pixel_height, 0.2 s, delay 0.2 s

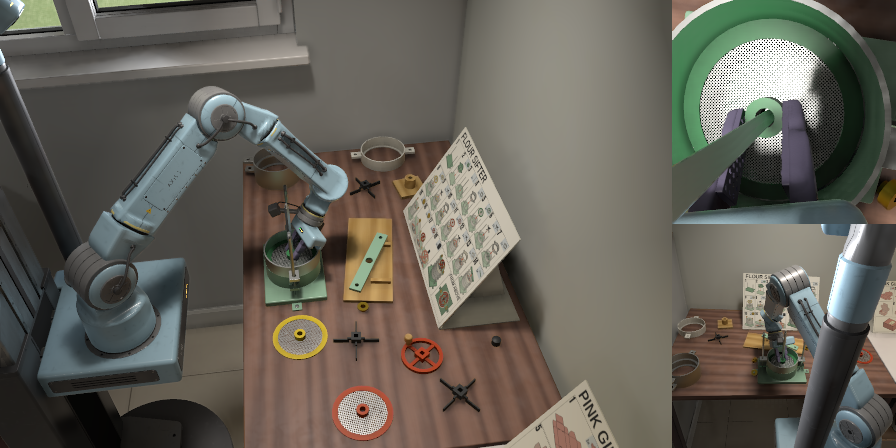R -150 1076 1120, -51 82 -26, -45 0 89, 24. Camera 1153, -2 67 75, 100 4 0

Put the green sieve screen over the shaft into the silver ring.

R290247077500500500511
